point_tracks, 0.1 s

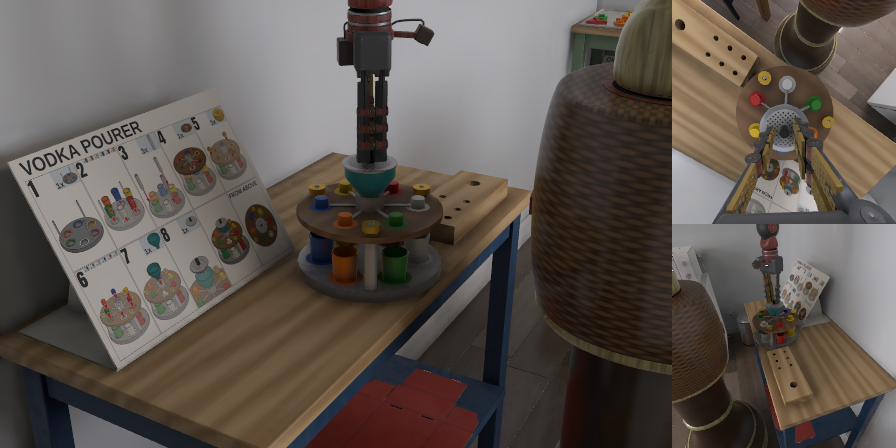R 52 -122 1289, 2 91 41, 10 41 -91, 29. Camera 1448, -1 -91 -41
0: (368.6, 66.2, 1.239)
1: (366.7, 138.4, 1.311)
2: (371.2, 148.8, 1.267)

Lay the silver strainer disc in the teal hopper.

0: (369.0, 59.5, 1.235)
1: (367.0, 132.4, 1.307)
2: (371.4, 142.6, 1.263)
